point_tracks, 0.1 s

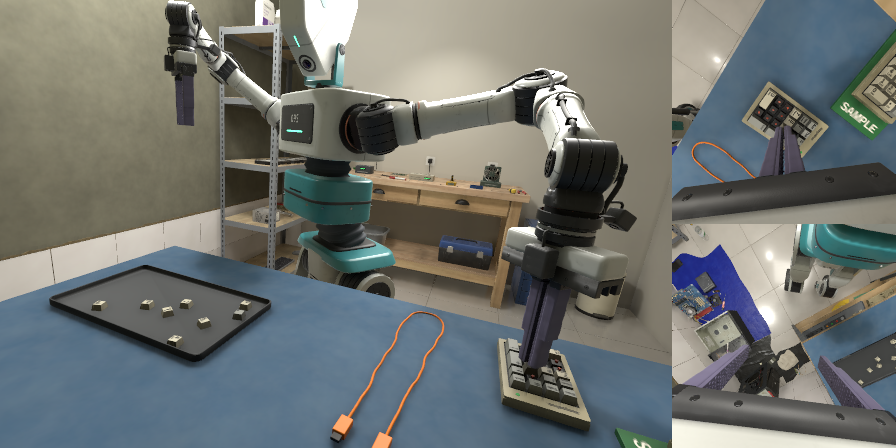R -413 -283 945, -7 97 25, 50 25 -83, 128. L 273 180 475, -8 97 25, 38 26 -89, 4. Camera 316, 8 -97 -25
0: (182.6, 72.8, 0.915)
1: (180.5, 119.8, 1.006)
2: (188.2, 119.9, 0.883)
10: (553.2, 272.6, 0.446)
11: (540.5, 358.8, 0.465)
12: (525.2, 348.6, 0.486)

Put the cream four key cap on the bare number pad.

0: (182.7, 72.8, 0.916)
1: (180.5, 119.7, 1.007)
2: (188.3, 119.8, 0.884)
10: (537.5, 260.6, 0.444)
11: (532.6, 351.8, 0.455)
12: (504.4, 334.0, 0.493)
